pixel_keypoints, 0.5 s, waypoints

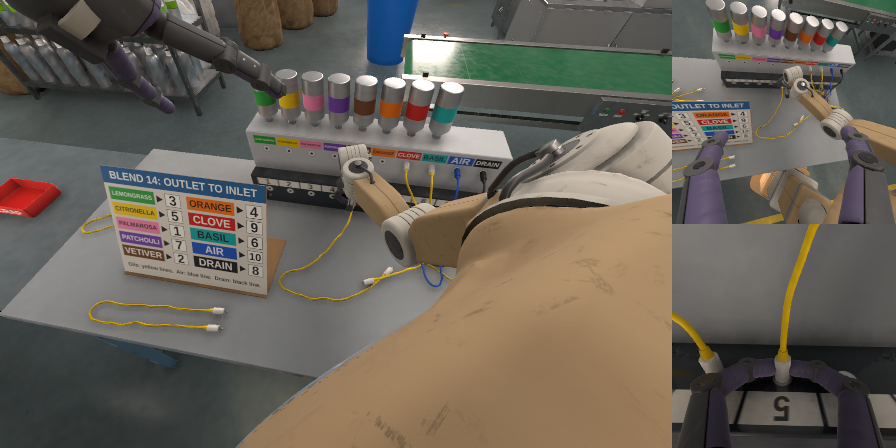R 54 -64 879, 6 39 92, -98 -15 12, 9, tips 0 -14 129, 0 11 129. L -132 -137 295, 33 12 94, 94 3 -33, 126, tips 0 75 146, 0 -74 147. Base. Head -45 52. Camera 704, 0 -61 -79

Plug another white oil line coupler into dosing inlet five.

R516439501519468502513467501t500518488i500474481 L244158507 B500500500
